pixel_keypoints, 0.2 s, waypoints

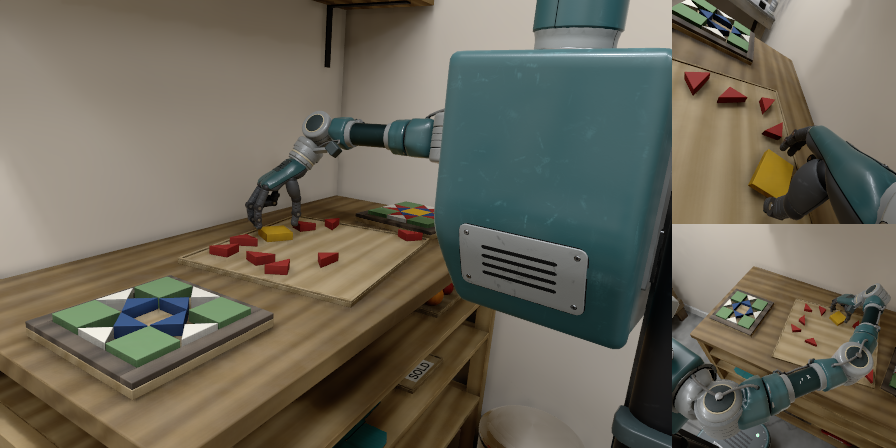R -130 -6 1105, -7 97 25, -89 5 -44, 69, tips 15 5 125, 24 89 126, 6 89 126, -10 40 66, -22 39 59. Base. Camera 330, 5 -96 -26

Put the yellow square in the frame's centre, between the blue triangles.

R442423504457502502421505505t500500500i500500500m500500500r500500499l500501499 B499501500
